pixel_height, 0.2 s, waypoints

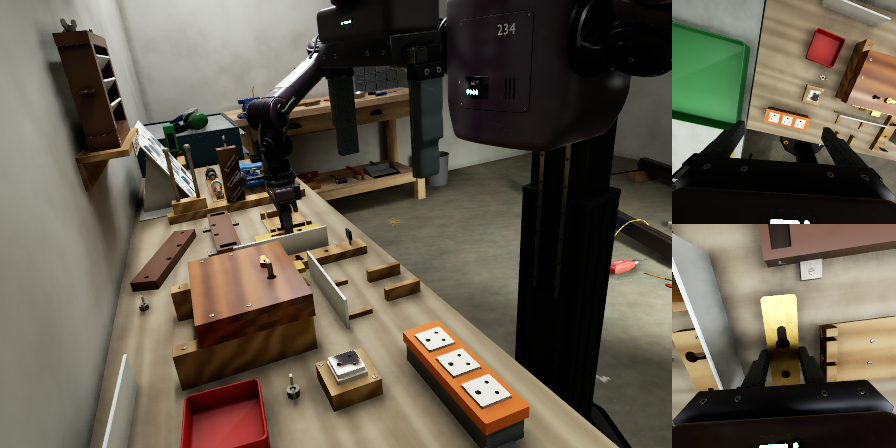R -165 409 1015, 0 100 0, -31 1 95, 41. L 31 91 393, 0 100 0, -49 0 87, 110. Base. Camera 445, -4 37 93, 99 11 0

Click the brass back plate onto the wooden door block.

R285217069501500500490 L381150355500500500500 B500500500
